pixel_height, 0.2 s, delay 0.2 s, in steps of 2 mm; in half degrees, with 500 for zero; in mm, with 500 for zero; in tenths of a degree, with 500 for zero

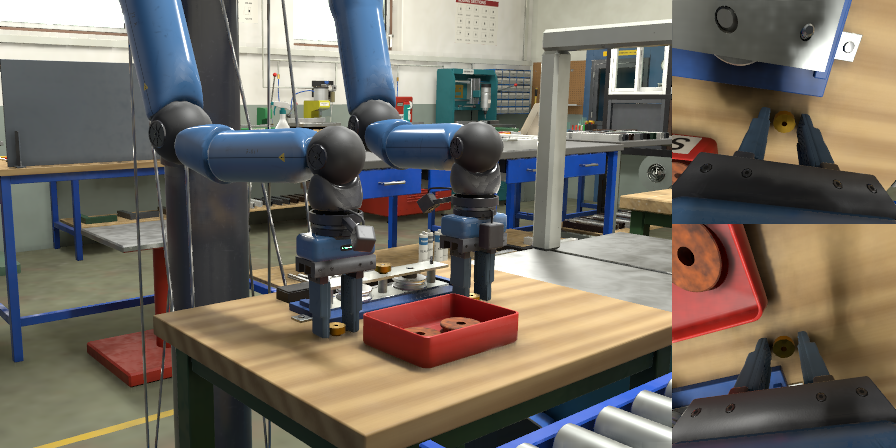R 1 296 932, 0 100 0, -84 0 -54, 36. L 208 295 1083, 0 100 0, 82 0 58, 36. Base. Camera 1191, 0 17 99, 100 0 0

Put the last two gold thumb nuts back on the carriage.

R334323447500500500477 L471293448500500500476 B500500500
